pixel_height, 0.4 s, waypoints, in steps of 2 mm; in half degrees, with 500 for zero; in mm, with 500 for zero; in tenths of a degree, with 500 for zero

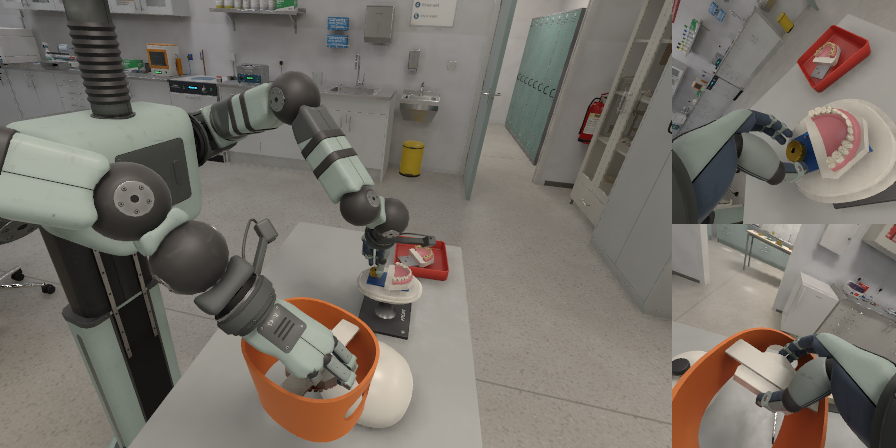R -2 348 300, 24 90 35, 82 0 -57, 54, tips 13 6 104, 20 74 105, 6 71 105, -8 37 47. L 111 465 666, 0 100 -1, 9 -1 -100, 37, tips 13 -14 104, 20 -64 105, 5 -64 106, -8 -34 55. Base. Camera 1448, 2 47 88, 100 -4 0

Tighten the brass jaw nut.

R321359551500500500485t502528495i498485499m501487497r500500500 L376268488500500500487t500493500i499508500m500508500r500500499 B500500500
